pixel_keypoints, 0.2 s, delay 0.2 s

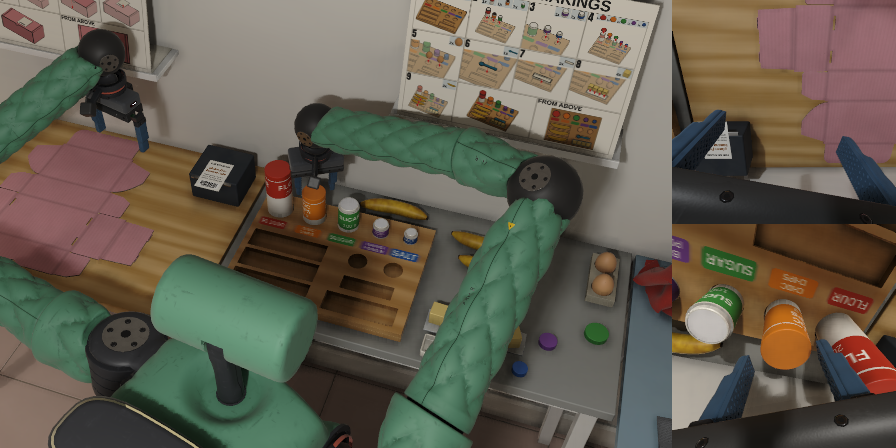R -46 -83 1761, -4 53 85, -98 15 -13, 62. L -452 -187 1700, -1 68 73, -85 -39 35, 110. Camera 1359, 1 -68 -73

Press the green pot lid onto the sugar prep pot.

R502401482522449483481455484
